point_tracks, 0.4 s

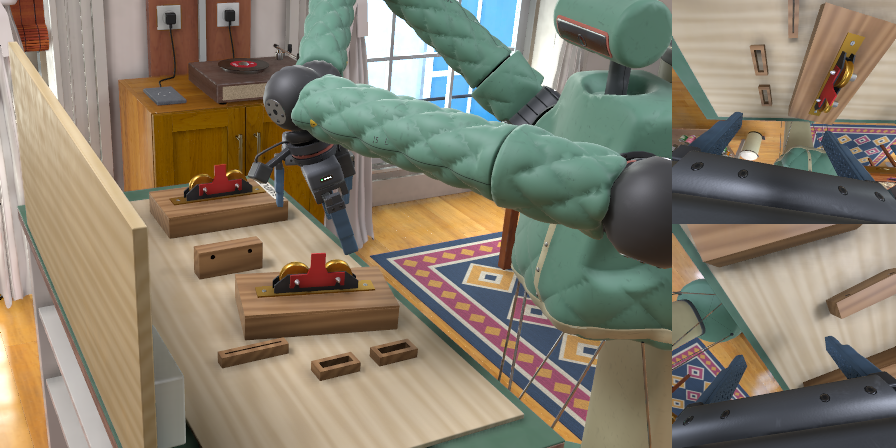R -42 -47 1596, -5 90 43, -98 5 -21, 110. L 6 4 1291, 29 84 47, -21 -42 88, 110. Camera 740, 5 -91 -41
0: (314.5, 134.0, 1.544)
1: (346.8, 195.3, 1.610)
2: (276.4, 198.3, 1.582)
10: (314.6, 154.1, 1.235)
11: (330.0, 207.9, 1.348)
12: (349.0, 245.5, 1.233)

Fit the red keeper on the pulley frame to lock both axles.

0: (314.4, 134.0, 1.545)
1: (346.8, 195.3, 1.610)
2: (276.2, 198.3, 1.582)
10: (315.2, 153.9, 1.232)
11: (330.7, 208.0, 1.345)
12: (349.8, 245.5, 1.230)
